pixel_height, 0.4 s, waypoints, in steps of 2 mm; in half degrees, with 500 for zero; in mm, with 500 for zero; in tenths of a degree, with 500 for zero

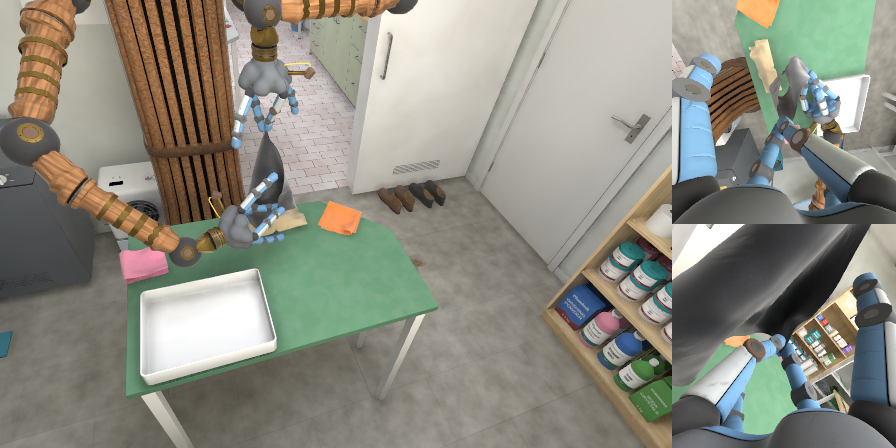R -102 785 828, 79 -4 62, 61 -6 -79, 0, tips 0 -11 182, 122 0 175, 0 6 182, -116 0 177. L -133 549 909, 0 100 -1, 82 -1 -57, 0, tips 0 -1 179, 116 0 177, -5 -12 184, -115 0 177. Base. Camera 1860, 7 70 71, 100 -9 0

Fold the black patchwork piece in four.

R270215543482523503500t500523486i498500500m500470482r500500500 L268126654t500484491i500500500m505533479r500500500 B500500500
